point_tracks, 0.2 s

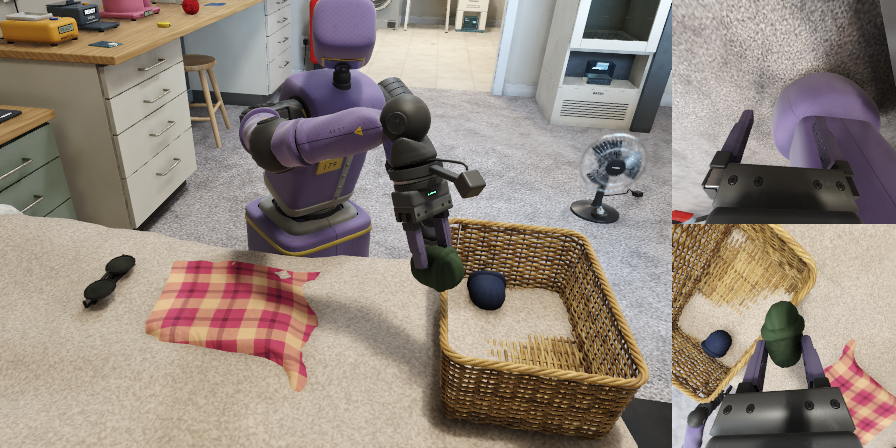R 129 39 683, 23 95 20, -79 31 -54, 37. L 226 127 1298, -2 86 51, -82 28 -50, 68. Camera 1148, 2 -86 -51
0: (413.7, 164.2, 0.659)
1: (446.5, 245.1, 0.698)
2: (416.9, 259.6, 0.668)
10: (429.6, 232.9, 1.237)
11: (411.4, 279.1, 1.276)
12: (436.9, 267.7, 1.320)

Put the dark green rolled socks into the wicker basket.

0: (432.0, 161.8, 0.672)
1: (466.6, 241.0, 0.706)
2: (439.4, 253.6, 0.686)
10: (429.5, 232.9, 1.237)
11: (411.3, 279.1, 1.276)
12: (436.9, 267.7, 1.320)
